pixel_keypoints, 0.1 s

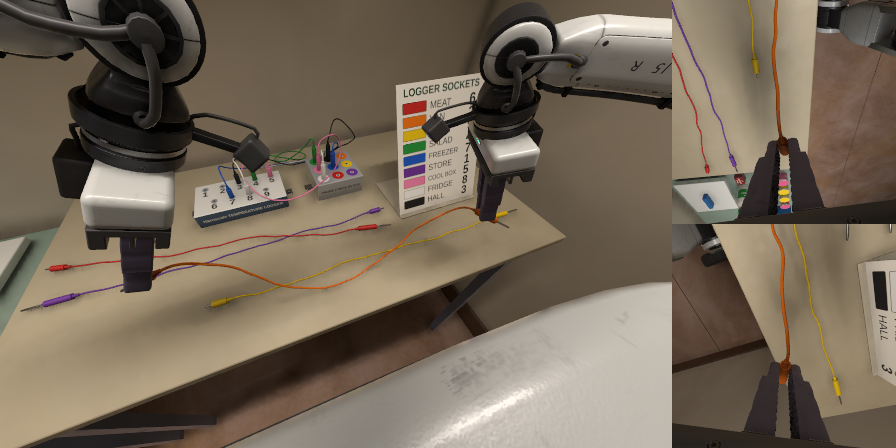R 278 -26 425, 34 64 69, 13 -76 64, 12. L -236 60 274, -45 72 52, 42 69 -59, 12. Base. Camera 1304, 0 -65 -76

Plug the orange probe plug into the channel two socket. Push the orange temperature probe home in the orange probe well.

R623378518608471531608461512 L263381548296520592297504563 B500500500
